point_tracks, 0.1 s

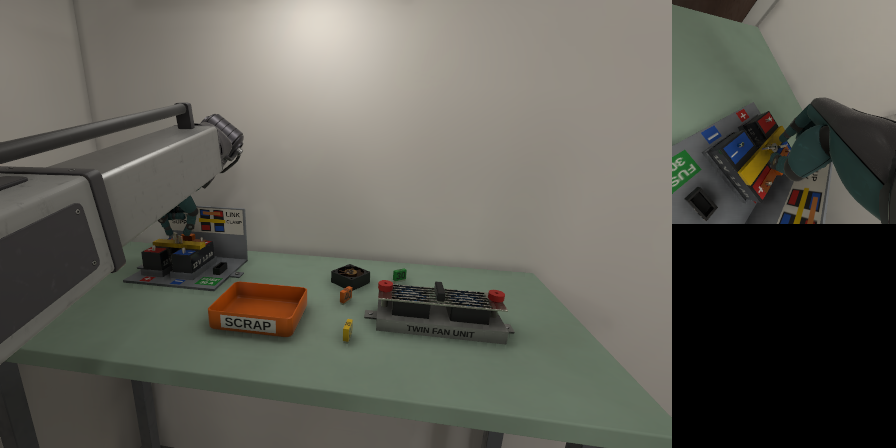R -342 13 749, -5 86 51, -100 0 -10, 6, tips 15 30 122, 15 65 123, 6 36 87, -9 31 79, -18 33 70. Base. Camera 1157, 2 -96 -27
0: (165.3, 177.5, 0.688)
1: (182.8, 229.1, 0.750)
2: (170.4, 229.1, 0.747)
3: (0.015, 0.030, 0.122)
4: (0.015, 0.065, 0.123)
5: (0.006, 0.036, 0.087)
6: (-0.009, 0.031, 0.079)
7: (-0.018, 0.033, 0.070)
base: (0.000, 0.000, 0.000)

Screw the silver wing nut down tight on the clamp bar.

0: (165.5, 179.6, 0.690)
1: (182.7, 230.9, 0.752)
2: (170.7, 230.9, 0.749)
4: (0.015, 0.066, 0.123)
6: (-0.009, 0.031, 0.078)
7: (-0.018, 0.032, 0.071)
